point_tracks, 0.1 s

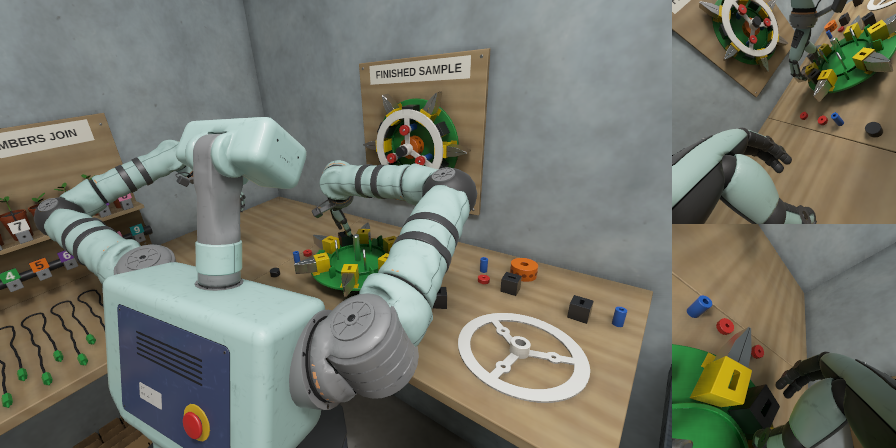R 26 13 983, 35 82 45, -30 -35 89, 45, tips 13 10 105, 20 68 105, 6 68 105. L -306 -39 1011, 11 91 40, -90 26 -35, 49, tips 13 -9 104, 20 -70 105, 5 -70 105. Base. Camera 1363, -11 -91 -41
0: (328.7, 190.6, 0.929)
1: (348.1, 232.1, 0.954)
2: (340.6, 223.6, 1.012)
3: (0.013, 0.010, 0.105)
4: (0.020, 0.068, 0.105)
5: (0.006, 0.068, 0.105)
10: (218.2, 168.8, 0.963)
11: (216.2, 212.5, 0.998)
12: (240.2, 206.5, 1.023)
13: (0.013, -0.009, 0.104)
14: (0.020, -0.070, 0.105)
15: (0.005, -0.070, 0.105)
base: (0.000, 0.000, 0.000)

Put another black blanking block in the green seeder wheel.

0: (333.8, 178.6, 0.905)
1: (354.2, 221.6, 0.929)
2: (344.9, 213.1, 0.990)
3: (0.013, 0.009, 0.105)
4: (0.020, 0.070, 0.105)
5: (0.006, 0.069, 0.105)
10: (218.0, 168.8, 0.962)
11: (216.1, 212.5, 0.998)
12: (240.1, 206.5, 1.022)
13: (0.013, -0.009, 0.105)
